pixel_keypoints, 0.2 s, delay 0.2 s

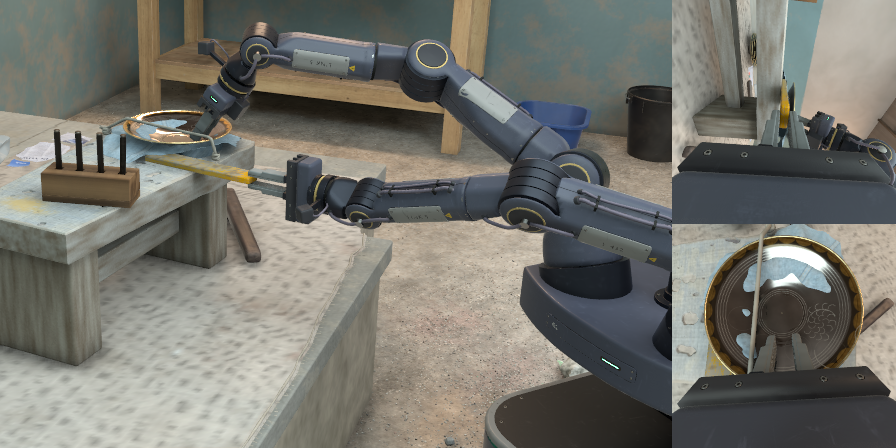R -263 -177 1959, -55 67 50, 37 -33 87, 22. L -143 -80 1808, -90 -20 39, 4 -92 -38, 12. Camera 878, 4 -92 -38

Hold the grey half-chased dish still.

R395298501360371500371362502 L479449500420413499420447501
